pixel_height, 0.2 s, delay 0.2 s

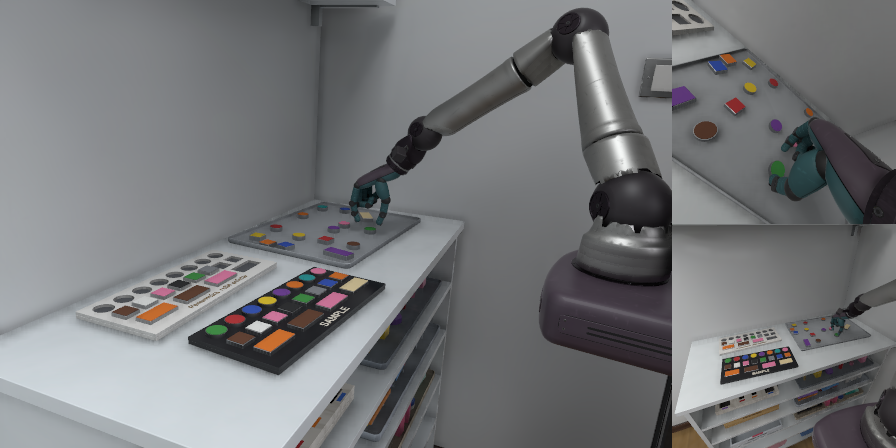R 92 319 1216, 0 100 0, -93 0 38, 24, tips 15 20 124, 15 74 126, 7 44 74, -10 41 66, -21 39 60. Base. Camera 362, 1 27 96, 100 -5 0

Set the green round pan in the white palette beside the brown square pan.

R370219037501502500499t500500500i500500500m500500500r500500500l500500500 B500500500
